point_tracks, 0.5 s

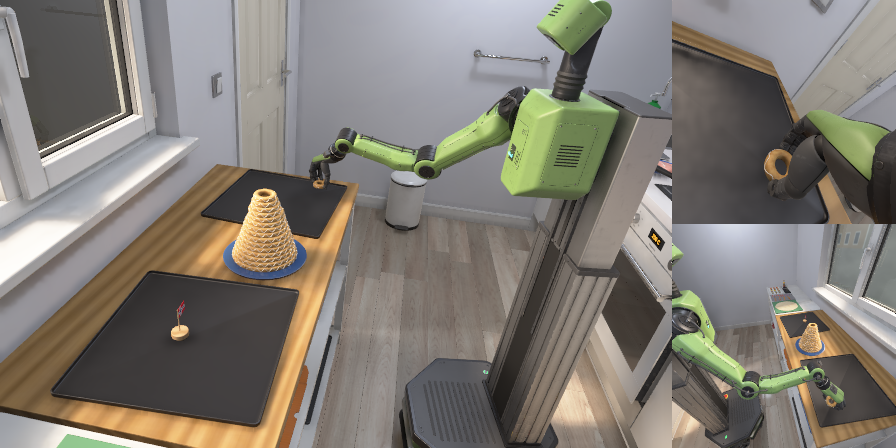R -61 -154 1700, -9 87 49, -64 -43 64, 46, tips 15 14 124, 21 75 125, 4 75 126, -13 70 122. Base. Camera 758, 7 -87 -49
0: (321.2, 151.0, 1.642)
1: (324.3, 184.8, 1.679)
2: (313.3, 178.2, 1.722)
3: (0.015, 0.014, 0.124)
4: (0.021, 0.075, 0.125)
5: (0.004, 0.075, 0.126)
6: (-0.013, 0.070, 0.122)
base: (0.000, 0.000, 0.000)

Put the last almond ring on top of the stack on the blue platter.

0: (321.5, 140.4, 1.618)
1: (323.3, 174.2, 1.660)
2: (314.8, 169.2, 1.693)
3: (0.014, 0.023, 0.123)
4: (0.021, 0.070, 0.124)
5: (0.004, 0.073, 0.124)
